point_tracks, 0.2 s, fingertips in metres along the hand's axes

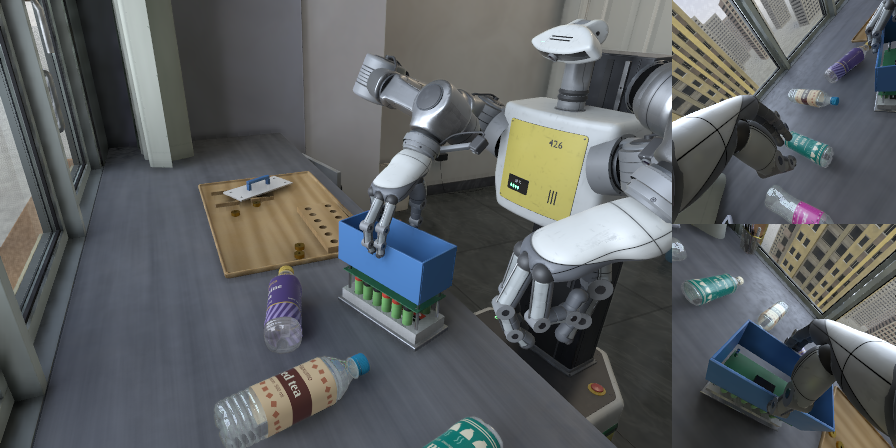R 105 25 777, 0 90 43, -76 28 -59, 82, tips 11 3 134, 26 101 136, 7 101 136, -11 46 60. L 208 104 450, 0 90 44, 100 1 -2, 24, tips 15 -31 134, 26 -70 135, 7 -71 136, -11 -43 71. Base. Camera 521, 0 -90 -43
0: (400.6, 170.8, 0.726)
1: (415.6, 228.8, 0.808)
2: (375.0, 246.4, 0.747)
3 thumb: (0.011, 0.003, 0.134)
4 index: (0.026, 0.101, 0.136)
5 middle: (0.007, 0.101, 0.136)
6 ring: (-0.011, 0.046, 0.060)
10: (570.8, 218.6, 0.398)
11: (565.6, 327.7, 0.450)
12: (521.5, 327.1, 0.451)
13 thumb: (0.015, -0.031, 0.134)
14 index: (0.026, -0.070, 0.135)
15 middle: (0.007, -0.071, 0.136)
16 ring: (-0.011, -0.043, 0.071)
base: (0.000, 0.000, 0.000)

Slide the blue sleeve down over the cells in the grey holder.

0: (400.2, 180.7, 0.733)
1: (412.4, 238.4, 0.810)
2: (378.0, 253.9, 0.759)
3 thumb: (0.011, 0.024, 0.134)
4 index: (0.025, 0.090, 0.136)
5 middle: (0.007, 0.092, 0.136)
6 ring: (-0.011, 0.045, 0.061)
10: (571.0, 218.5, 0.398)
11: (565.8, 327.7, 0.450)
12: (521.8, 327.0, 0.451)
15 middle: (0.007, -0.070, 0.136)
